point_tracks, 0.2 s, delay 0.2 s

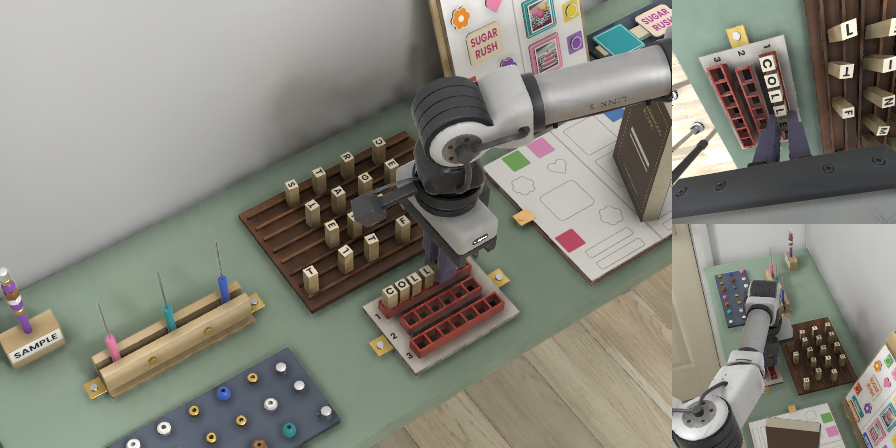R 112 43 1199, 2 61 79, -54 -66 52, 11. Camera 1769, -2 -61 -79
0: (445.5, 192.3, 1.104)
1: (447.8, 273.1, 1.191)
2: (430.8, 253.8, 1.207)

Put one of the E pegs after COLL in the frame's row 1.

0: (445.3, 194.2, 1.107)
1: (451.8, 279.5, 1.190)
2: (426.6, 250.8, 1.213)
